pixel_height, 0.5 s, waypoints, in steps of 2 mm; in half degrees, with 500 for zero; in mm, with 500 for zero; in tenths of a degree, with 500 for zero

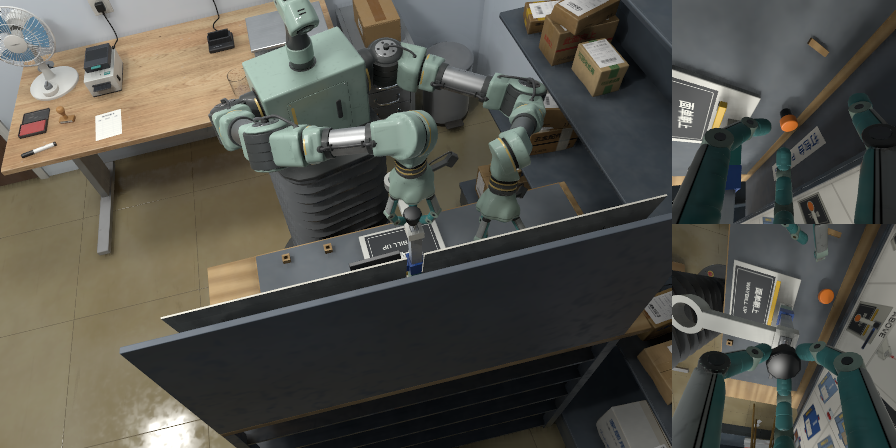R 47 919 652, 2 100 0, -6 1 -100, 33, tips 0 -24 146, 20 12 146, -22 13 146. L 226 1099 670, -14 91 -40, 95 0 -32, 73, tips 0 83 146, 21 -13 147, -22 -13 147. Base. Camera 2137, -10 82 57, 99 12 0

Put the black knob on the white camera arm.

R413216604498500501485t500512495i483492493m517490492 L489245519500500500501i500500500m500500500 B500500500
